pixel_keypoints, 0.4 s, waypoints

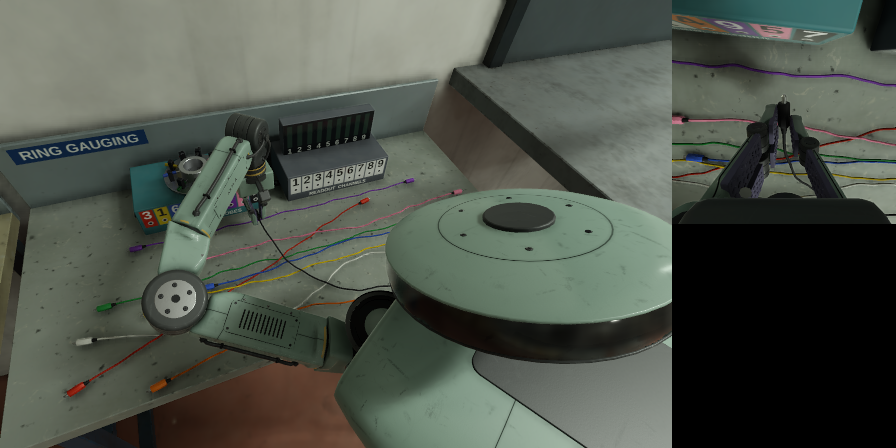R -201 -27 935, -8 65 75, 88 -31 36, 13. Base. Camera 792, 8 -64 -76

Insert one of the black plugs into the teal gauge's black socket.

R419423557419474555426471549 B500500500
